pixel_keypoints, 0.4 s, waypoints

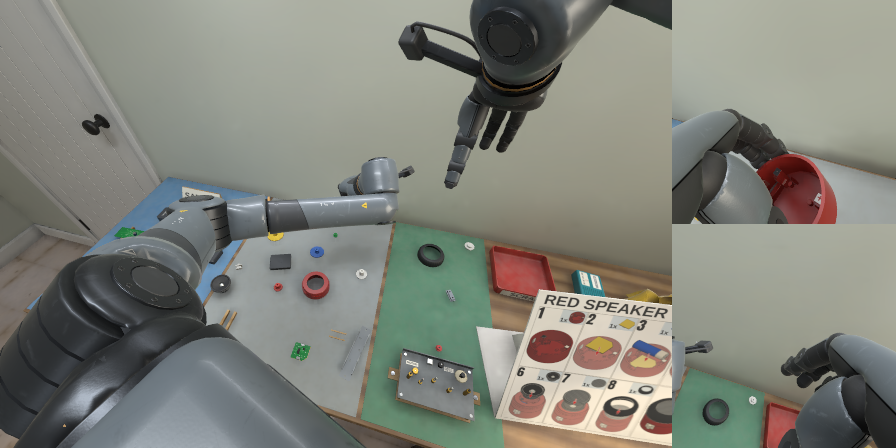R 187 -96 397, 0 67 74, 57 -61 55, 96, tips 17 -13 122, 29 106 123, 6 107 125, -18 107 121. L 65 -53 789, 11 60 79, 58 61 -54, 69, tips 17 -1 124, 27 -87 125, 6 -87 124, -14 -43 57. Base. Camera 1516, 0 -67 -74

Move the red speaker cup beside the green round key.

R668262498 L515478560524531555512504548t500488501i500506500m500507499r500501501 B500500500
